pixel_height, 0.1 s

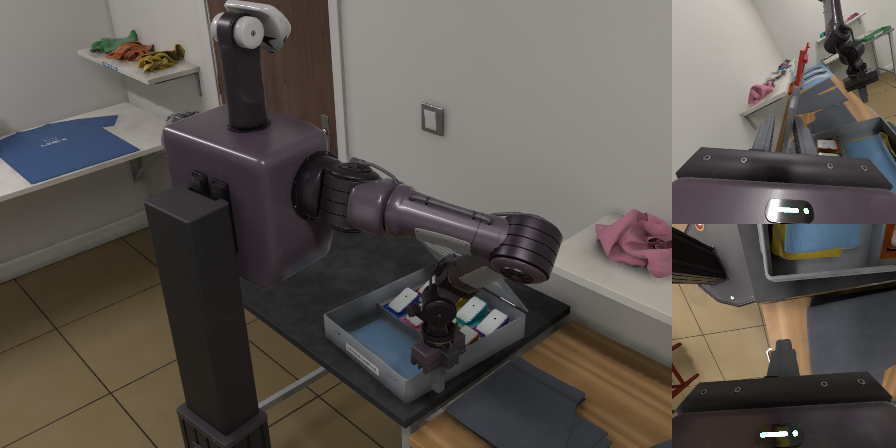R 151 1030 1163, 0 100 0, 81 0 58, 0. L 65 775 1590, 76 4 -65, -55 57 -61, 25. Base. Camera 1137, -3 48 88, 100 6 0

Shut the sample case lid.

R437384108500500500501 L373201341510505493499 B500500500
